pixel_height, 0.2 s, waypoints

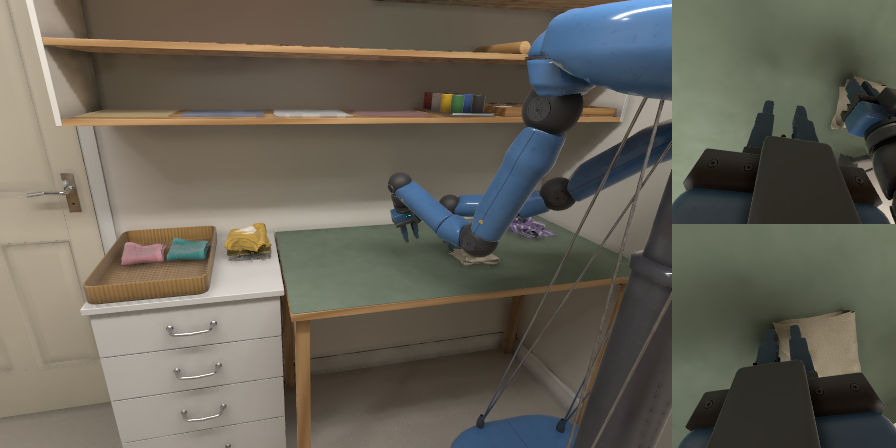R 461 592 1319, 30 86 42, 92 -38 12, 18. L 276 522 1247, 29 92 26, 93 -33 15, 27. Base. Camera 620, 1 36 93, 100 -2 0

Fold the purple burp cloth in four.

R452245030496497516500 L410235097499500500500 B500500500
